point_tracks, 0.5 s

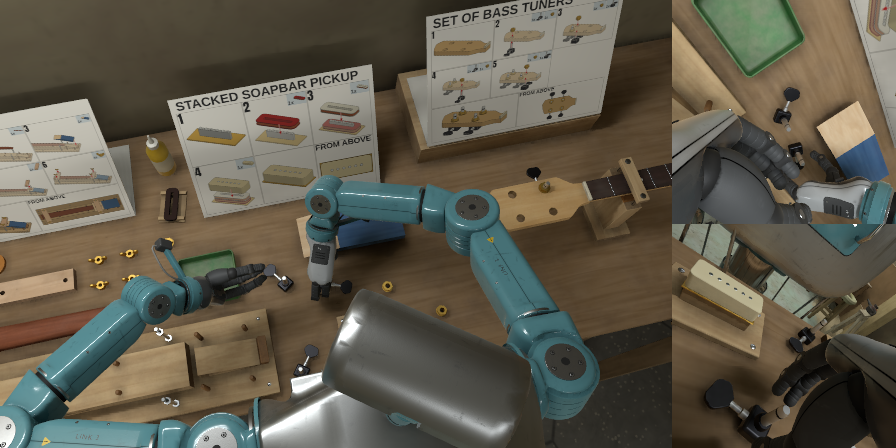R -24 117 1274, 0 37 93, -19 91 -36, 41, tips 15 19 124, 23 75 125, 6 75 125. L -149 91 1118, 91 -33 26, 11 -41 -90, 24, tips 15 -28 124, 23 -67 125, 6 -66 125. Base. Camera 1273, 0 -36 -93
0: (322.6, 260.1, 1.162)
1: (326.6, 264.0, 1.285)
2: (320.9, 290.9, 1.262)
3: (0.015, 0.019, 0.124)
4: (0.023, 0.075, 0.125)
5: (0.006, 0.075, 0.125)
10: (195.3, 293.7, 1.087)
11: (256.5, 267.0, 1.098)
12: (256.8, 274.8, 1.138)
13: (0.015, -0.028, 0.124)
14: (0.023, -0.067, 0.125)
15: (0.006, -0.066, 0.125)
base: (0.000, 0.000, 0.000)

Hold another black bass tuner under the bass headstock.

0: (323.3, 264.4, 1.188)
1: (327.0, 267.7, 1.310)
2: (321.5, 294.1, 1.288)
3: (0.016, 0.019, 0.124)
10: (195.4, 293.7, 1.086)
11: (256.6, 267.0, 1.098)
12: (256.9, 274.8, 1.137)
13: (0.015, -0.027, 0.124)
15: (0.006, -0.067, 0.125)
